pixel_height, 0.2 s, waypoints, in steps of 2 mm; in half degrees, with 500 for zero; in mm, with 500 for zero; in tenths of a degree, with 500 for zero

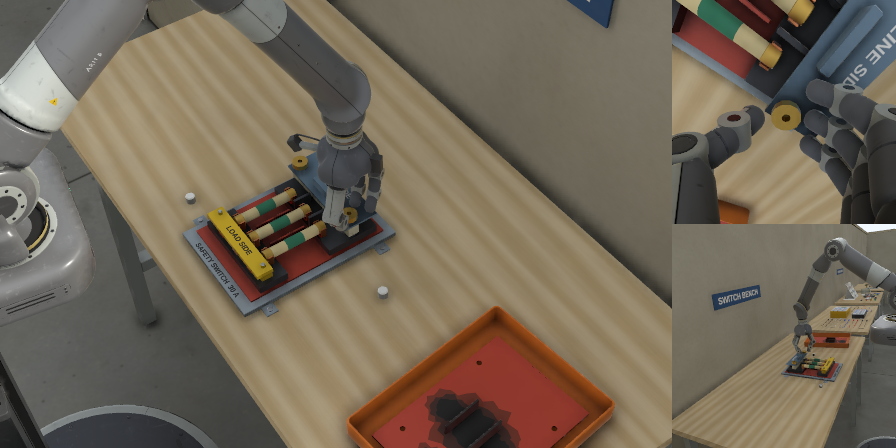R -29 1336 1197, 1 100 0, 39 0 92, 37, tips 0 -31 176, 30 28 178, 0 30 178, -30 28 178. Base. Camera 2293, -3 75 66, 100 4 0

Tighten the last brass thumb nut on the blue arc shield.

R348208478500443501500t500500500i500500500m500500500r500500500 B500500500
